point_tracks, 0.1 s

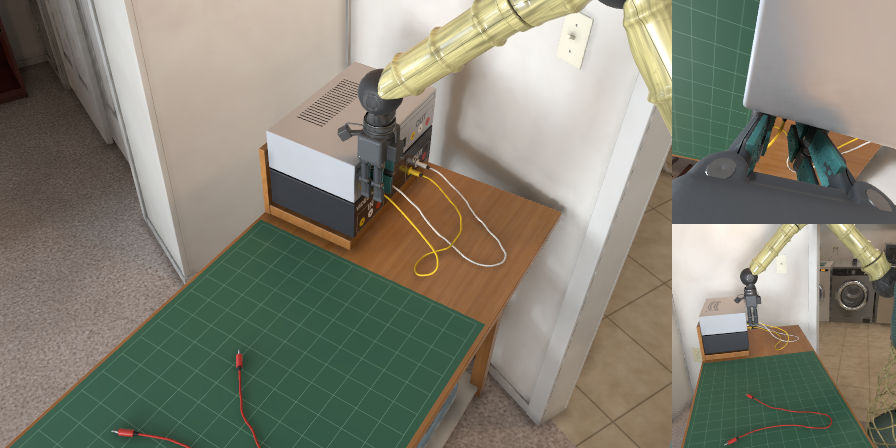R 86 -78 1455, 1 74 68, 55 -57 61, 23. Camera 1105, 0 -74 -68
0: (377.9, 139.4, 1.373)
1: (370.6, 191.5, 1.442)
2: (381.1, 180.7, 1.468)

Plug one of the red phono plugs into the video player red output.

0: (378.7, 138.4, 1.371)
1: (371.2, 190.6, 1.439)
2: (381.7, 179.8, 1.465)
